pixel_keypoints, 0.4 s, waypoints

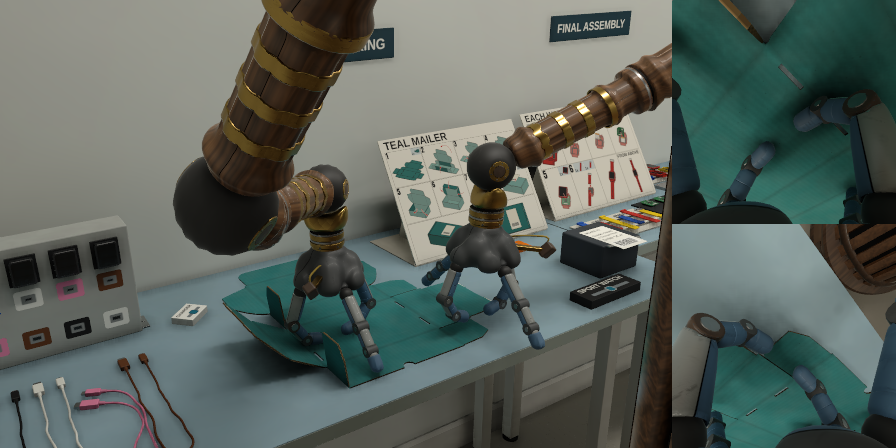R 257 170 1181, -2 95 31, -86 14 -49, 41, tips 0 -30 163, 146 0 158, -1 30 163, -146 0 157. L -6 208 1168, 5 95 32, -86 20 -46, 38, tips 0 29 161, 146 0 158, 0 -29 161, -146 0 157. Base. Camera 590, -4 -94 -34

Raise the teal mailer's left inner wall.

R643546501648632500626642502t500500500i500500500m500500500r500500500 L492584503485680505506669500t500495497i491500507m499509495r508500506 B500500500
